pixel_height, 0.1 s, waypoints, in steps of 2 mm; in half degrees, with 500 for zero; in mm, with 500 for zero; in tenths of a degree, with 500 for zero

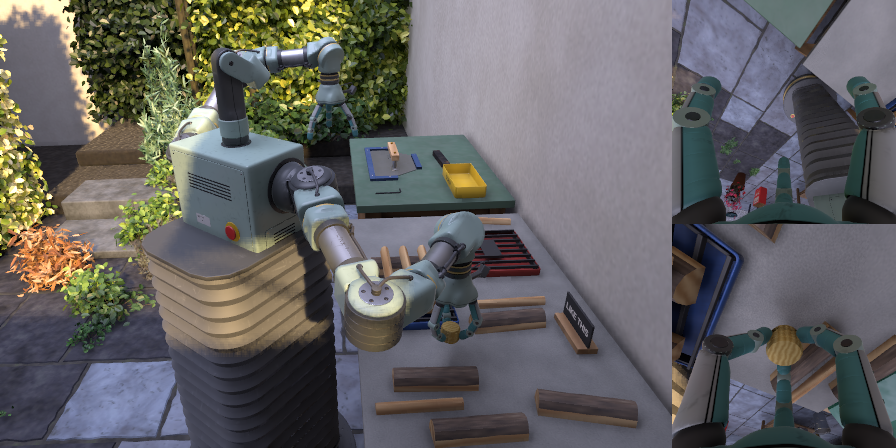R 220 703 849, 0 100 0, 10 0 -99, 33, tips 0 -24 146, 21 12 146, -22 13 146. L -32 472 1575, 0 100 0, 91 0 -40, 142, tips 0 82 147, 71 -41 147, -71 -41 147. Base. Camera 1624, -2 46 89, 100 4 0

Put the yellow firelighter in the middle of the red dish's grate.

R462281497500500500486t500508497i490495495m511493495 L330129576500501500500 B500500500
